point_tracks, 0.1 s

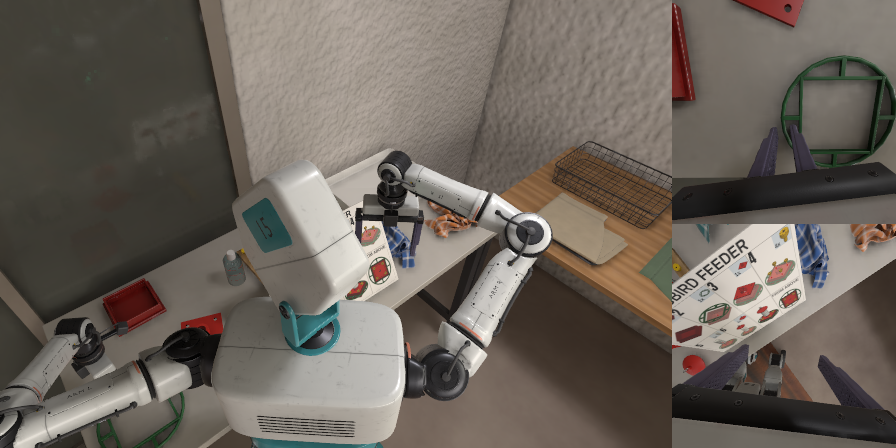R 129 65 1121, 0 72 69, 100 4 -4, 128. L -581 428 1135, 0 73 69, 73 47 -49, 23. Base. Camera 1120, 0 -72 -69
0: (388.5, 213.9, 1.038)
1: (356.1, 246.7, 1.125)
2: (413.2, 249.1, 1.118)
10: (97.1, 362.3, 1.053)
11: (118.4, 390.6, 1.125)
12: (110.6, 380.0, 1.146)
base: (0.000, 0.000, 0.000)

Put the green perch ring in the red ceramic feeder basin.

0: (388.4, 213.9, 1.038)
1: (356.1, 246.7, 1.124)
2: (413.1, 249.1, 1.118)
10: (97.6, 362.6, 1.054)
11: (118.8, 390.8, 1.126)
12: (111.0, 380.2, 1.147)
